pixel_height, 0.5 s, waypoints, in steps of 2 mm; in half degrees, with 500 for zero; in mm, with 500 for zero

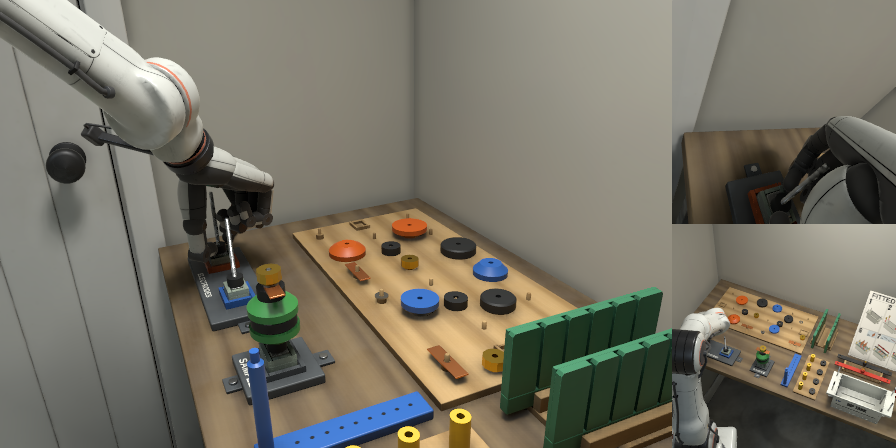R -193 345 758, -6 100 6, 40 -3 92, 13, tips 24 42 154, 25 92 156, 9 62 104, -14 57 92, -31 56 82. Camera 1228, -2 38 93, 100 5 0

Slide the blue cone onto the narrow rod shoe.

R219233456500500500499t500500500i500500500m500500500r500500501l501499503
